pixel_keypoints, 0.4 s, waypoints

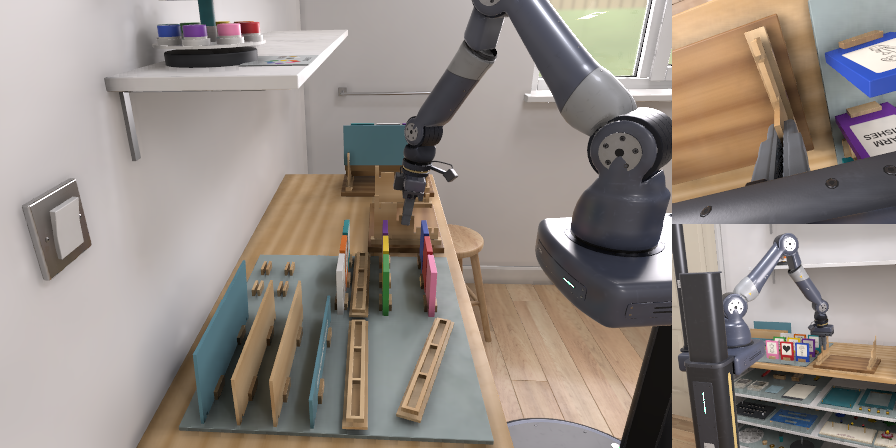R 174 -12 1254, -13 90 41, -8 40 -91, 4. Base. Camera 581, -2 -91 -40

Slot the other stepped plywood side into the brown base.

R577427501568493498568496504 B500500500
